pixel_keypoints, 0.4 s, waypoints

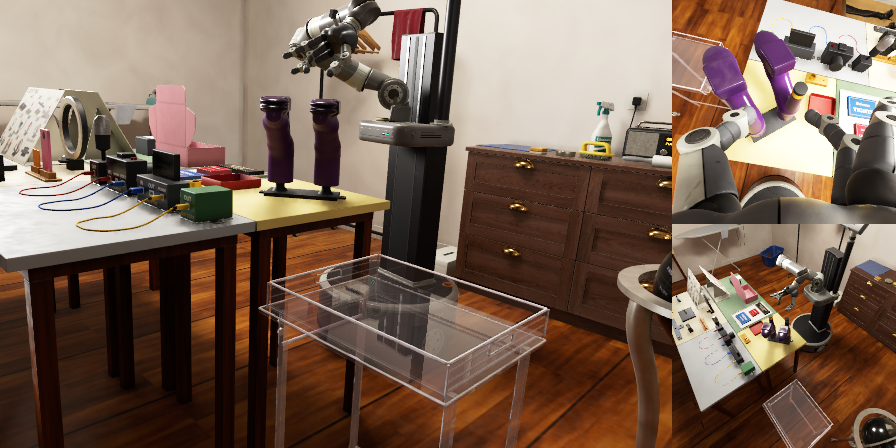R -53 -464 1574, -52 78 -36, -79 -26 56, 67, tips 0 -51 176, 30 121 160, 0 39 178, -30 121 160. Base. Camera 1017, 6 -97 -23

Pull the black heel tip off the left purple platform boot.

R516242484506283487491282474t500513499i500502498m500486497r500502498
